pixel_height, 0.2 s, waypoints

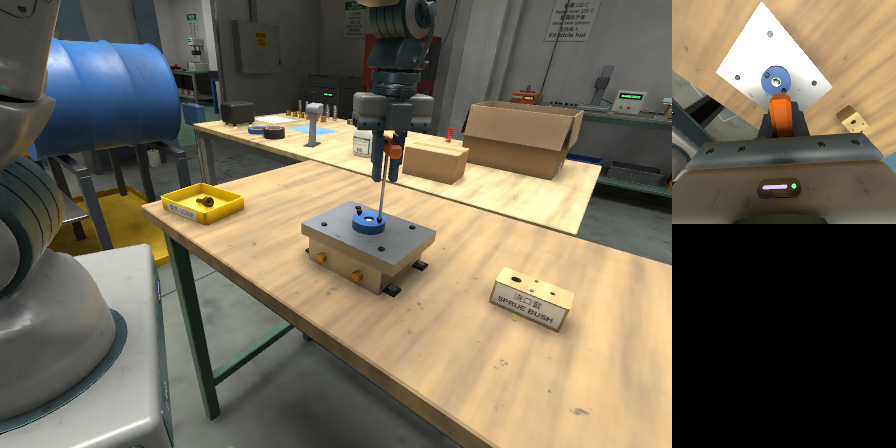R 87 165 510, 0 100 0, 99 0 16, 17. Base. Camera 342, 2 46 89, 100 -4 0

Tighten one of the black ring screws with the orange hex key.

R384174176500563501483 B500500500
